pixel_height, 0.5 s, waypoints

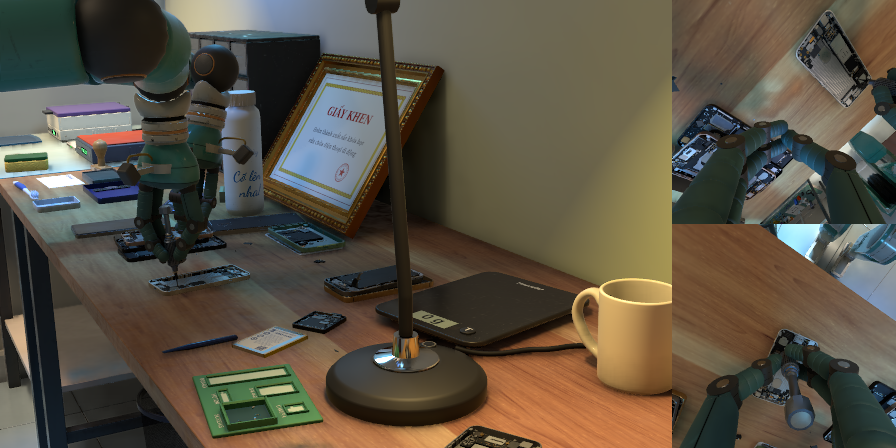R -225 334 1194, 1 100 0, -87 0 50, 3, tips 0 -9 145, 12 9 146, -12 13 146. L -231 335 1341, -20 95 -23, -33 -29 -90, 0, tips 0 6 145, 12 -4 146, -12 -3 146. Base. Camera 391, -1 25 97, 100 2 0

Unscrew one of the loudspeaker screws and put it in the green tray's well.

R174251055500500500497t500516492i500493497m500481491 L185223056t500498499i500502499m500502500 B500500500
